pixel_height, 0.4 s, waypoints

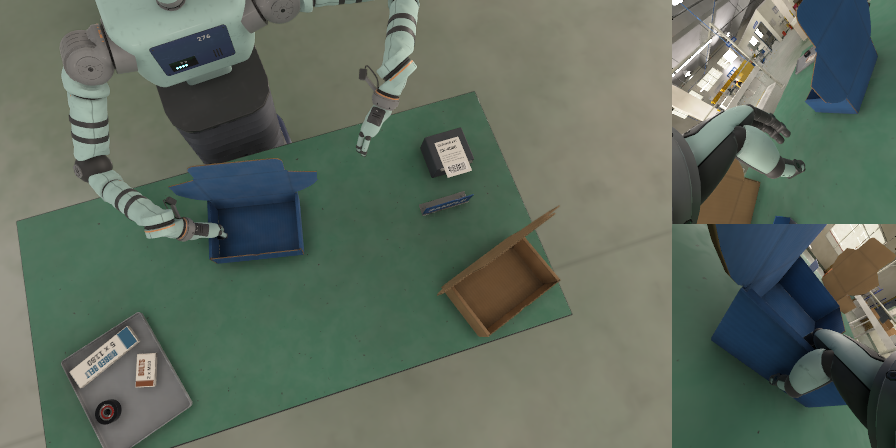R -349 1234 280, 0 100 0, 100 0 -2, 4, tips 12 29 103, 18 44 104, 4 46 104. L 79 1017 472, -7 98 -16, 40 17 90, 36, tips 12 -14 105, 18 -64 105, 4 -63 105. Base. Camera 1259, 0 97 25, 100 0 0

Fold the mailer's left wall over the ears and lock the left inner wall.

R211222025500534500496t504528486i498485492m500491495 L365142242t500500500i500500500m500499500 B500500500
